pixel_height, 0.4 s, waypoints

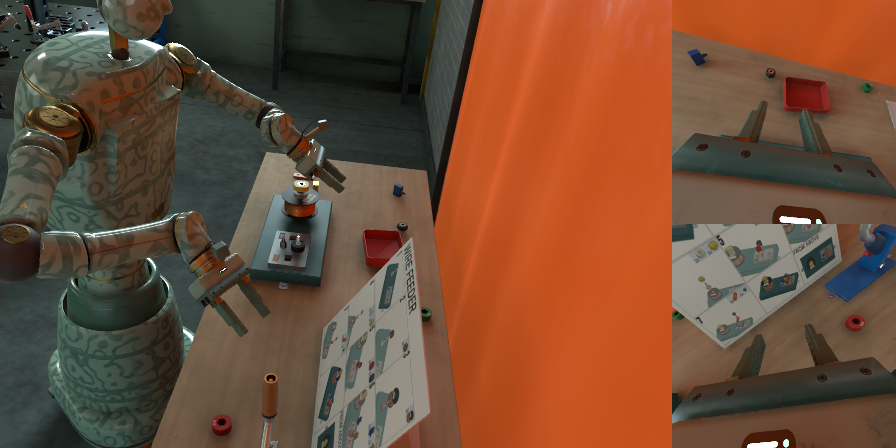R -85 766 837, 68 59 -44, -54 0 -84, 56. L 80 735 1343, 80 60 -8, -9 -1 -100, 46. Base. Camera 886, 5 54 84, 100 -9 0

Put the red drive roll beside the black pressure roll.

R233359089502514503500 L357164162501494497500 B500500500
